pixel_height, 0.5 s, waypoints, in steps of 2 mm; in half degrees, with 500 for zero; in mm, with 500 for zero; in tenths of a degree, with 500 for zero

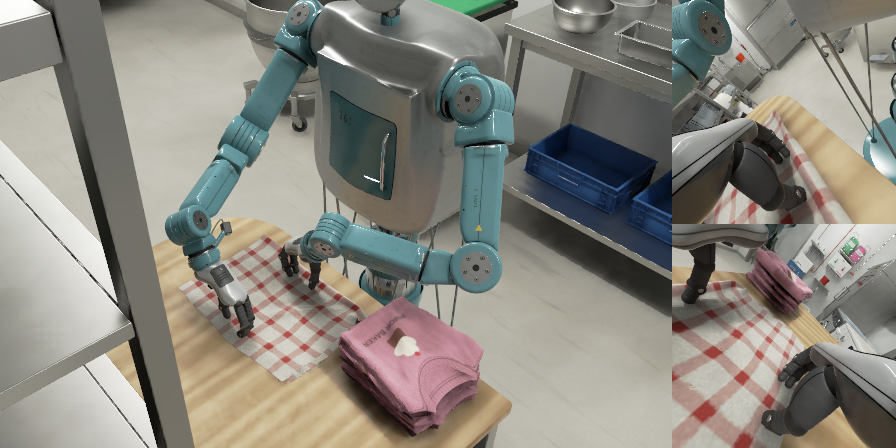R -202 1032 981, 1 100 -2, 67 -2 -74, 45, tips 15 17 124, 21 77 125, 4 77 125. L -71 1032 1115, -2 100 2, 67 2 -74, 45, tips 15 -17 125, 21 -77 125, 4 -77 125. Base. Camera 1848, 0 62 78, 100 0 0

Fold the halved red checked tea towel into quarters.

R235321407500500500500t500500501i500500500m500500500 L302277406500500500499t500500499i500500500m500501500
